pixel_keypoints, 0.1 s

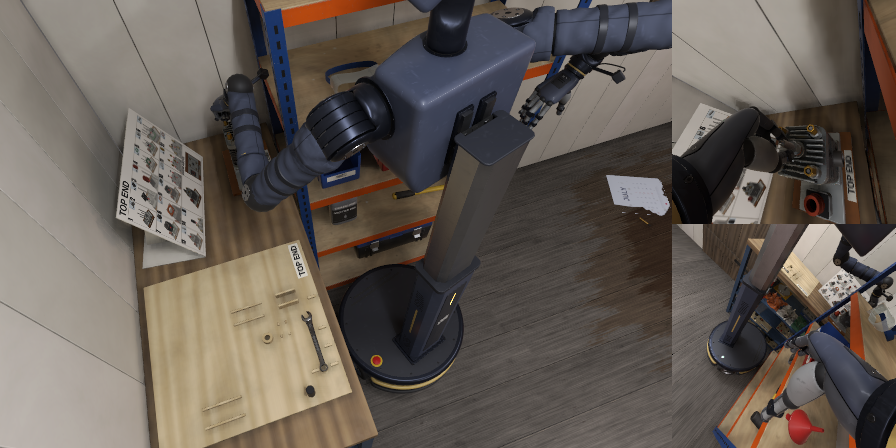R 613 -310 1251, 3 55 83, -88 41 -24, 96, tips 15 -12 123, 21 106 124, 4 106 125, -13 107 122, -28 104 102. L -317 -323 1345, 5 54 84, 76 52 -38, 0, tips 15 -39 124, 15 -63 126, 7 -43 74, -10 -41 66, -21 -39 60. Base. Camera 1135, -4 -55 -83

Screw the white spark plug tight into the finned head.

R722291500t500500500i500500500m500500500r500500500 L389302500403350499396344502t500496498i501509498m500500497r500500497l500500497 B500500500
